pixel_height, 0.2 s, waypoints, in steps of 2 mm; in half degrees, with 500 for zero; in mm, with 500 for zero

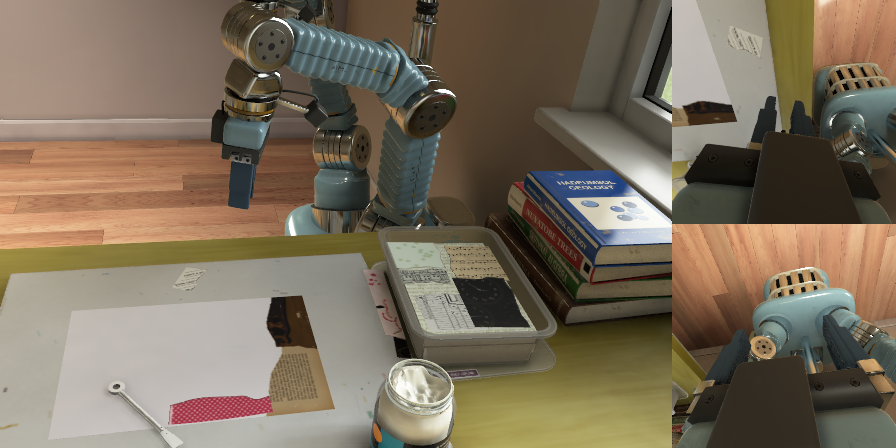R -114 414 1212, 0 100 0, -22 0 98, 94. L -97 447 827, -8 100 1, 6 -1 100, 22. Camera 1295, 4 51 86, 100 -8 0

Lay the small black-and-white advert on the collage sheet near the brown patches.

R257080441 L210218412500512505500
